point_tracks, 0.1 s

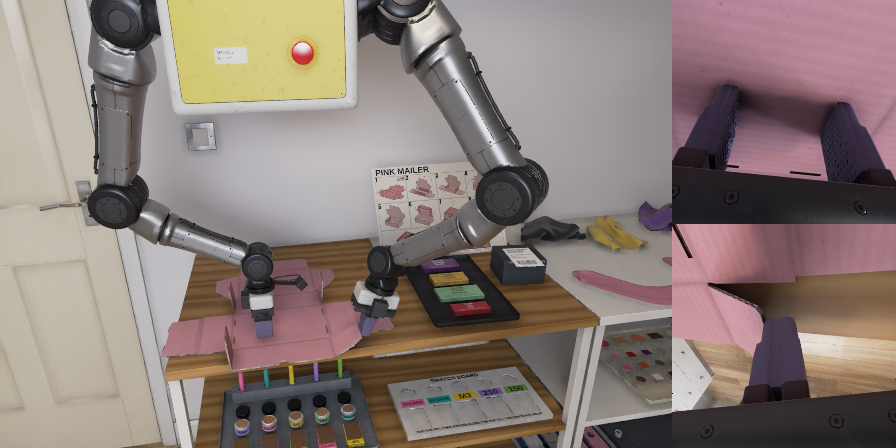R 67 240 1113, -29 91 30, 94 22 26, 0. L -177 248 1185, 3 93 37, 16 36 -92, 63. Base. Camera 677, -3 -93 -37
0: (380.4, 281.4, 1.077)
1: (359.8, 325.8, 1.111)
2: (367.8, 327.2, 1.116)
10: (259.0, 280.4, 1.140)
11: (263.8, 333.0, 1.146)
12: (263.1, 314.3, 1.223)
base: (0.000, 0.000, 0.000)

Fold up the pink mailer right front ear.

0: (372.8, 276.1, 1.068)
1: (351.4, 320.7, 1.101)
2: (359.5, 322.3, 1.107)
10: (259.2, 283.0, 1.142)
11: (264.2, 335.5, 1.149)
12: (263.4, 316.6, 1.225)
